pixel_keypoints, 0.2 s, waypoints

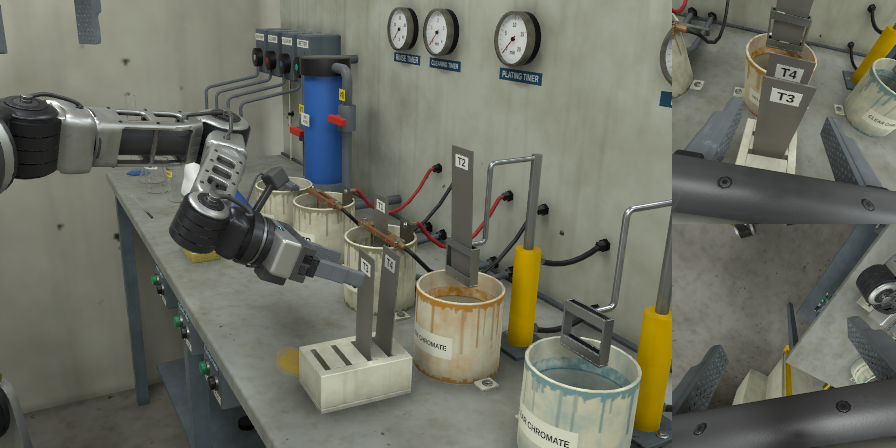R -262 -170 616, 0 95 32, 34 -30 89, 110. L 8 58 937, 84 29 46, 38 29 -88, 72. Camera 547, 0 -95 -32

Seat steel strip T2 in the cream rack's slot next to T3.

L428515496513562516498542479
